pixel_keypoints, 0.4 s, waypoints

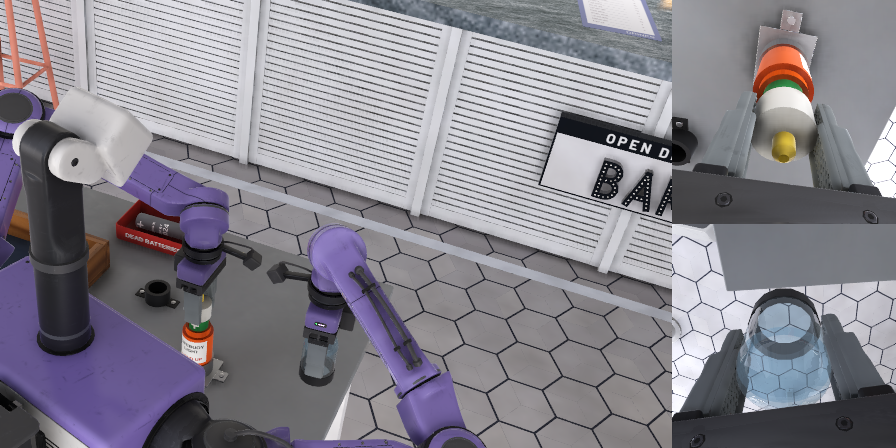R -26 209 1296, -13 81 57, 21 -54 81, 56. L -242 150 1447, -13 81 57, -32 51 -80, 42. Base. Camera 1955, 13 -81 -57

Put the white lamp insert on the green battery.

R492609500478715503487673497 L366569514357658517370633511 B500500500
